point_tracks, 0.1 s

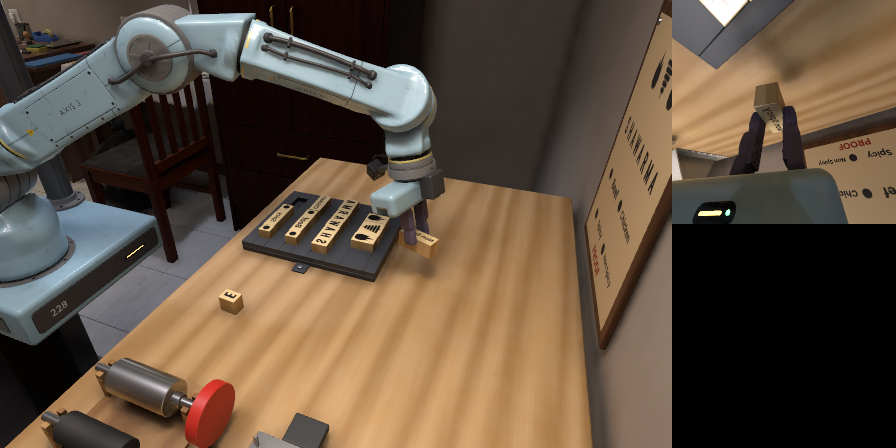R 130 8 668, 20 90 38, 69 -41 60, 21. Base. Camera 449, -1 -84 -54
0: (408.5, 153.0, 0.623)
1: (411.6, 233.7, 0.656)
2: (426.9, 222.7, 0.680)
base: (0.000, 0.000, 0.000)

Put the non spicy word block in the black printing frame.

0: (379.5, 139.6, 0.657)
1: (382.7, 216.2, 0.693)
2: (398.9, 209.5, 0.707)
